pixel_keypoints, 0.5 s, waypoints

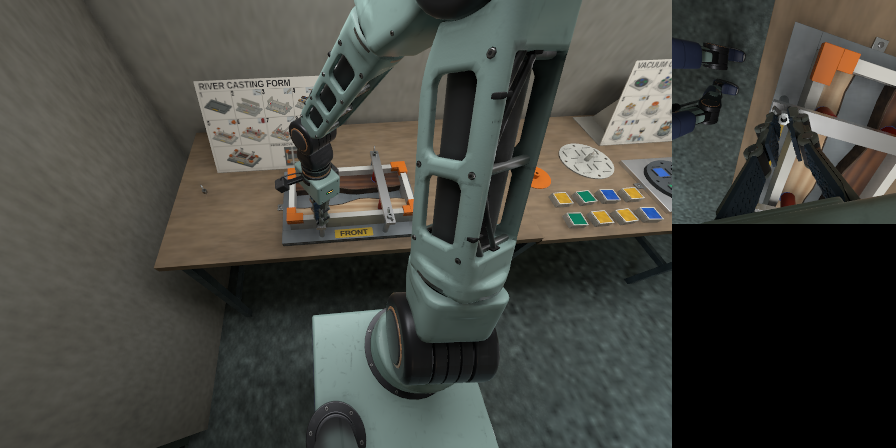R -43 -21 706, 0 53 85, -60 -68 43, 14. Base. Head -5 58. Camera 1552, 0 -53 -85

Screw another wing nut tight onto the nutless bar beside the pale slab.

R481445501482491504485483497 B500500500
